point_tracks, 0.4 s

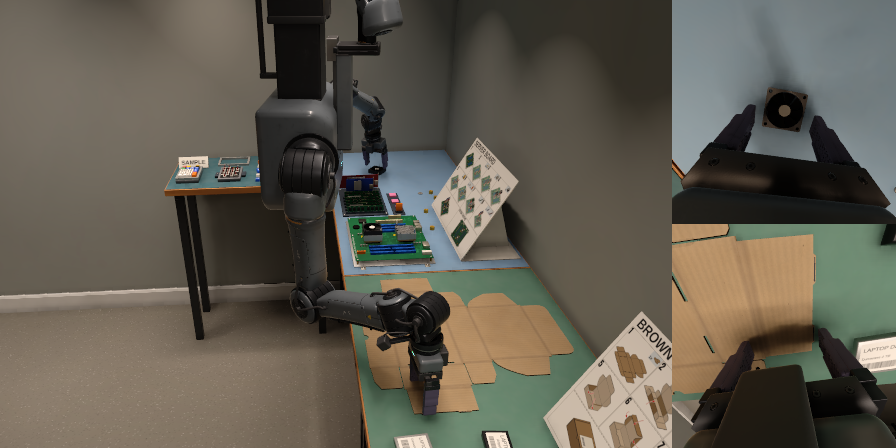R 188 365 1224, 1 90 44, 14 44 -89, 94. L 174 -263 2440, 14 77 62, 85 23 -48, 77. Base. Camera 897, -1 -90 -45
0: (424.7, 346.6, 1.171)
1: (414.7, 373.2, 1.275)
2: (429.1, 410.0, 1.173)
10: (372.4, 138.3, 2.366)
11: (385.2, 164.3, 2.417)
12: (365.4, 160.4, 2.463)
base: (0.000, 0.000, 0.000)

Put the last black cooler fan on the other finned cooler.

10: (373.0, 142.6, 2.379)
11: (385.7, 168.4, 2.430)
12: (366.1, 164.4, 2.477)
